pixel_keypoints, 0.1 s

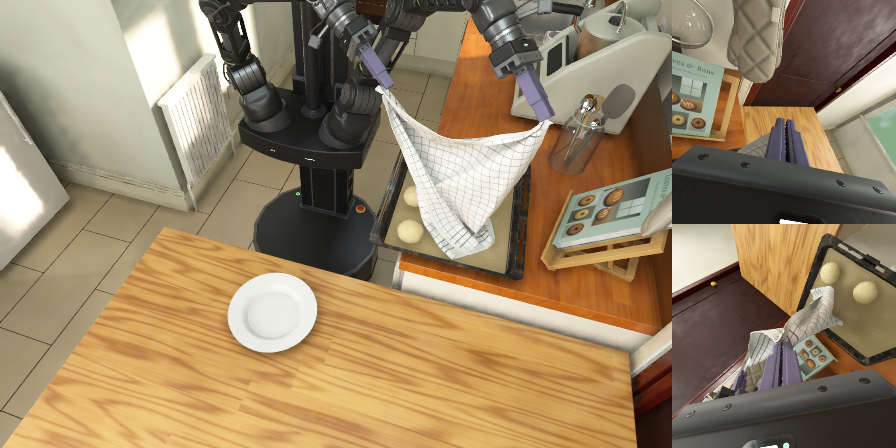R 115 -319 1031, 58 81 5, -8 -1 100, 2. L 396 -210 864, 44 90 -3, -68 31 -66, 2. Camera 1112, 0 -64 -77

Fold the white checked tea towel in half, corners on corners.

R517205470549270462548274456 L683235482713318467718316473
